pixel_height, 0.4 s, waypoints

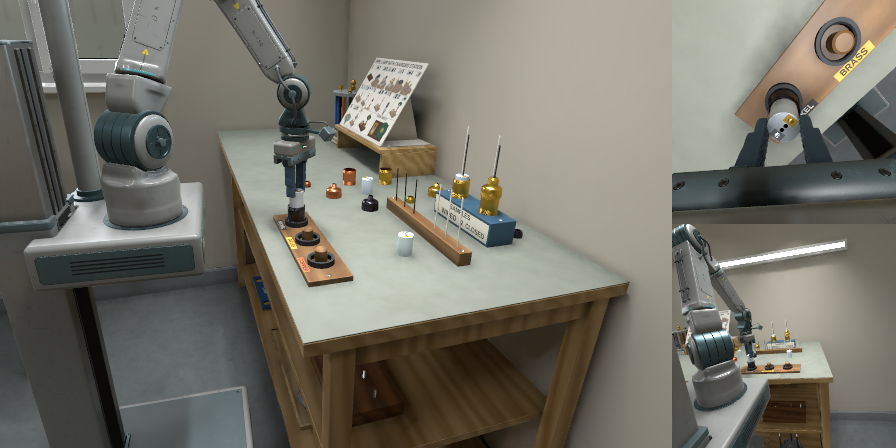R -88 333 993, 0 100 0, -44 0 -90, 33. Base. Camera 432, 1 39 92, 100 -2 0

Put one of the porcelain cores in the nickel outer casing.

R295193089500500500490 B500500500
